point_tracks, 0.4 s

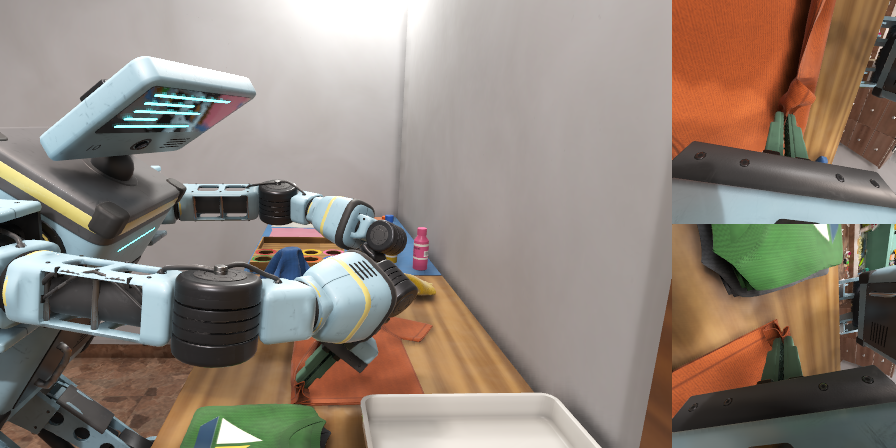R -51 258 757, -66 74 14, -75 -64 -17, 3. L -7 200 1004, -56 81 17, -82 -57 1, 4. Base. Camera 455, 2 -98 -22
0: (351.8, 326.0, 0.740)
1: (309.8, 380.3, 0.759)
2: (299.4, 372.4, 0.755)
10: (362.4, 269.6, 0.984)
11: (327.4, 309.3, 1.004)
12: (336.3, 315.5, 1.004)
base: (0.000, 0.000, 0.000)

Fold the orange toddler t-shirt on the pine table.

0: (351.9, 326.0, 0.740)
1: (310.2, 380.6, 0.759)
2: (299.0, 372.1, 0.755)
10: (354.1, 264.0, 0.984)
11: (321.1, 305.2, 1.005)
12: (331.1, 311.2, 1.005)
